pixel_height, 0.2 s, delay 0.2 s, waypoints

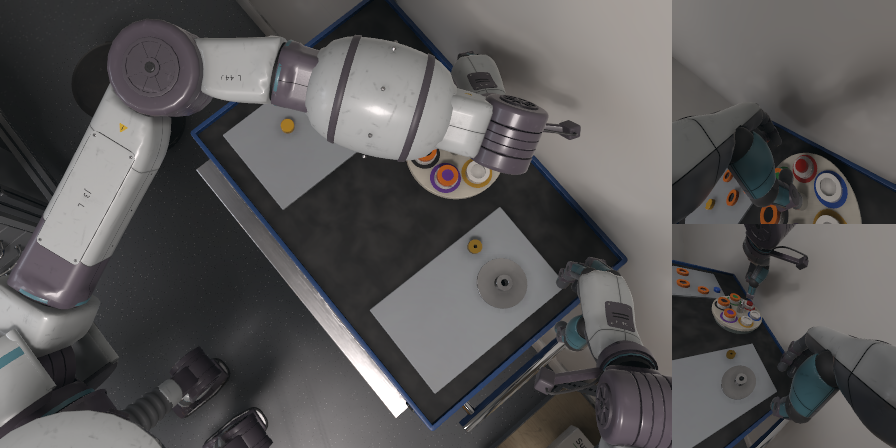R 347 886 25, 0 100 1, 27 -1 96, 46, tips 21 25 153, 34 92 155, 9 91 155. L 216 935 356, -1 100 1, 17 1 -99, 29, tips 24 -24 133, 25 -91 135, 9 -55 88. Base. Camera 1042, 0 99 17, 100 0 0

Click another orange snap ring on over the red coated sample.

R567305155500500500501t500500500i500500500m500500500 L416096134500508499499t500499500i500499500m500501505 B500500500
